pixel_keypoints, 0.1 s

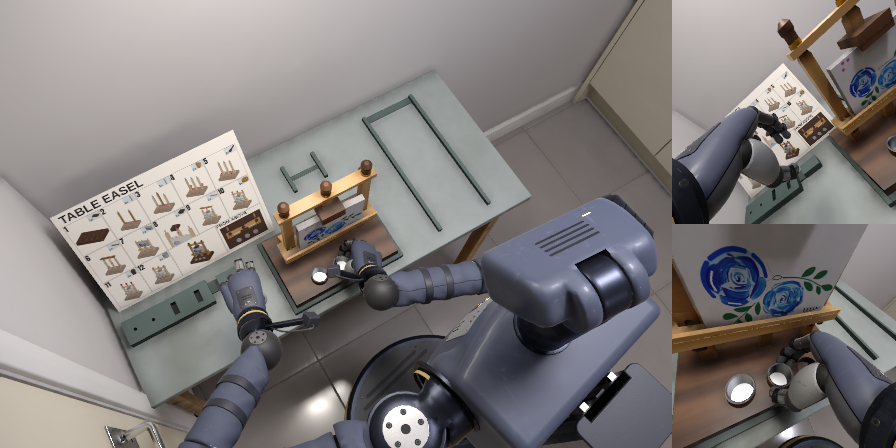R 16 93 1422, -42 27 86, 20 -90 38, 34, tips 15 21 124, 24 70 125, 6 70 125, -10 43 56, -22 42 51. L -177 125 1244, -14 4 99, 31 95 1, 38, tips 15 -20 124, 23 -73 126, 6 -73 125, -10 -41 66, -22 -40 59. Base. Camera 1405, 1 -39 -92

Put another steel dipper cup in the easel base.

R529539500504574499508539501t500497500i500503500m500503500r500499500l501499501 L415594500419610500410567500t500500500r500500499l500500500
